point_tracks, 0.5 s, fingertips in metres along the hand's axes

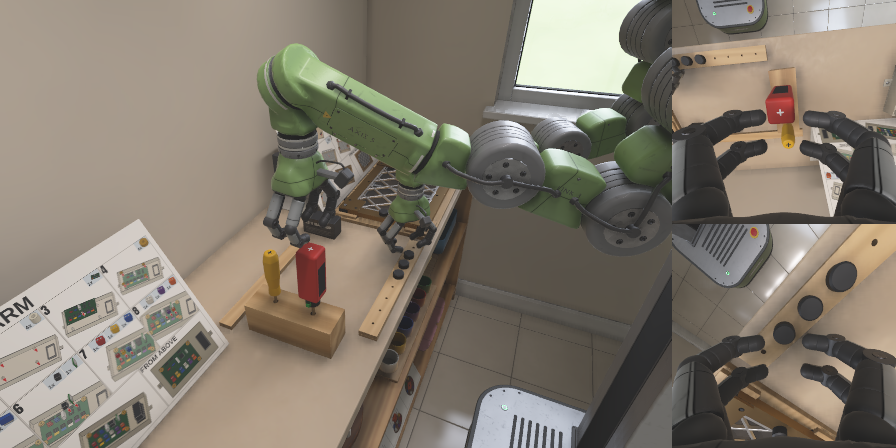R 175 56 1052, 3 83 56, -94 20 -26, 36, tips 18 -26 130, 18 26 131, -18 26 130, -18 -26 131. L -51 14 714, 3 83 56, -54 49 -69, 36, tips 19 26 131, 18 -26 131, -18 -26 131, -18 26 131. Base. Camera 676, -3 -83 -56
0: (408.6, 204.3, 0.985)
1: (415.3, 242.9, 1.059)
2: (395.0, 247.8, 1.045)
3 thumb: (0.018, -0.026, 0.130)
4 index: (0.018, 0.026, 0.131)
5 middle: (-0.018, 0.026, 0.130)
6 ring: (-0.018, -0.026, 0.131)
10: (299.2, 167.2, 0.646)
11: (294.9, 239.6, 0.695)
12: (314.2, 223.0, 0.733)
13 thumb: (0.019, 0.026, 0.131)
14 index: (0.018, -0.026, 0.131)
15 middle: (-0.018, -0.026, 0.131)
16 ring: (-0.018, 0.026, 0.131)
base: (0.000, 0.000, 0.000)

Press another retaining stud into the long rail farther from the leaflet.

0: (408.0, 210.5, 0.994)
1: (414.6, 248.3, 1.068)
2: (394.5, 253.3, 1.054)
3 thumb: (0.018, -0.026, 0.131)
5 middle: (-0.018, 0.026, 0.131)
10: (299.3, 167.2, 0.646)
11: (294.9, 239.6, 0.695)
12: (314.3, 222.9, 0.733)
